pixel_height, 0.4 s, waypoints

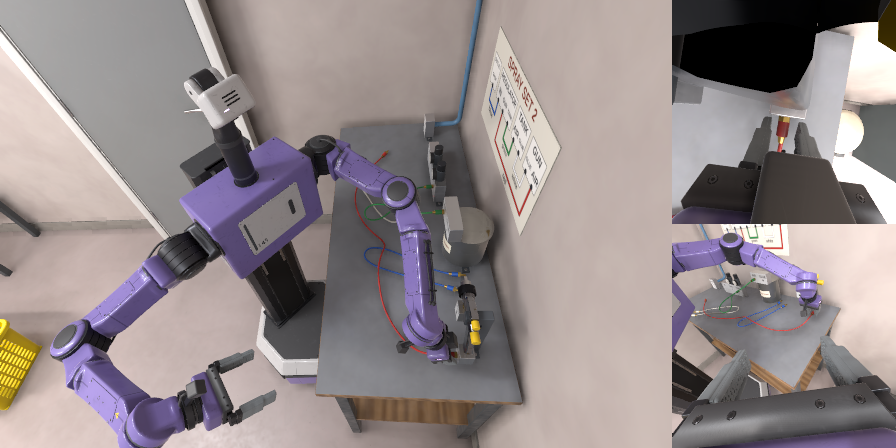R -256 750 216, 75 42 50, 57 -5 -82, 94. L 188 1021 335, 41 91 -3, -8 0 -100, 34. Base. Camera 1080, -10 77 63, 99 12 0

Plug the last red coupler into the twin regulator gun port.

R258375330 L438335116500500500500
